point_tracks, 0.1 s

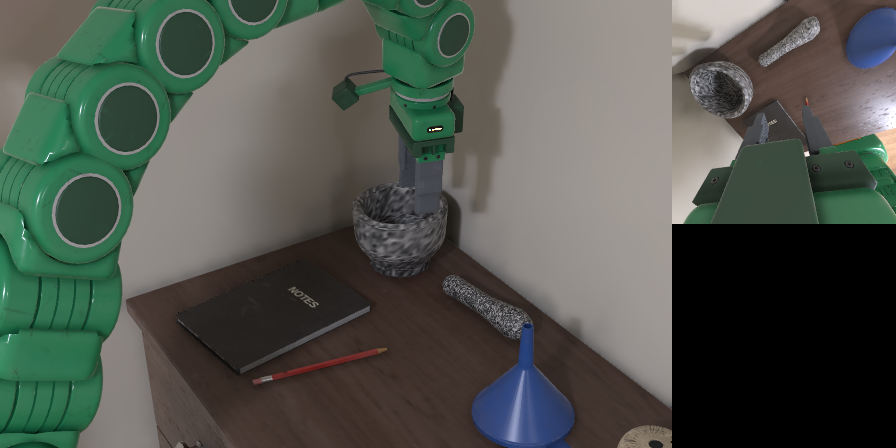R 99 -41 1334, 1 83 56, 25 54 -80, 50. Camera 841, -4 -86 -51
0: (420.9, 98.5, 1.266)
1: (409.1, 173.5, 1.362)
2: (427.4, 203.7, 1.305)

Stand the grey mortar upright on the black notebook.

0: (414.9, 104.5, 1.314)
1: (405.7, 174.5, 1.412)
2: (420.2, 205.2, 1.356)
